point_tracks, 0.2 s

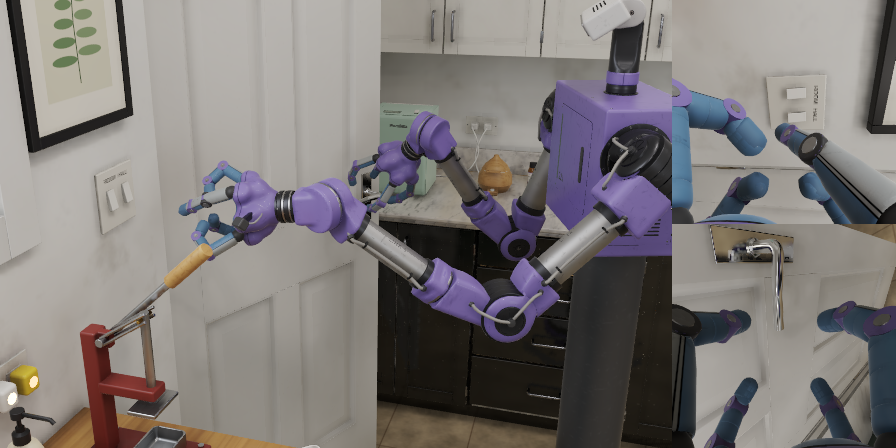R 101 -93 2117, -49 51 70, -11 77 -63, 99, tips 0 -59 179, 59 0 179, 0 60 179, -59 0 179. L -278 -26 1459, -97 3 24, -22 -49 -85, 15, tips 0 0 179, 34 0 132, 0 -35 132, -34 0 132. Camera 1716, -1 -94 -34
0: (396.1, 164.1, 2.033)
1: (373.7, 173.0, 2.155)
2: (370.1, 205.4, 2.080)
3: (0.000, -0.059, 0.179)
4: (0.059, 0.000, 0.179)
5: (0.000, 0.060, 0.179)
6: (-0.059, 0.000, 0.179)
10: (247.3, 207.2, 1.431)
11: (183.4, 204.8, 1.445)
12: (190.5, 214.0, 1.474)
13: (0.000, 0.000, 0.179)
14: (0.034, 0.000, 0.132)
15: (0.000, -0.035, 0.132)
16: (-0.034, 0.000, 0.132)

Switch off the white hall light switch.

0: (396.2, 164.2, 2.033)
1: (373.7, 173.3, 2.155)
2: (370.1, 205.5, 2.079)
5: (0.000, 0.059, 0.179)
10: (223.1, 197.7, 1.455)
11: (162.2, 200.1, 1.478)
12: (171.2, 208.7, 1.507)
14: (0.035, 0.000, 0.133)
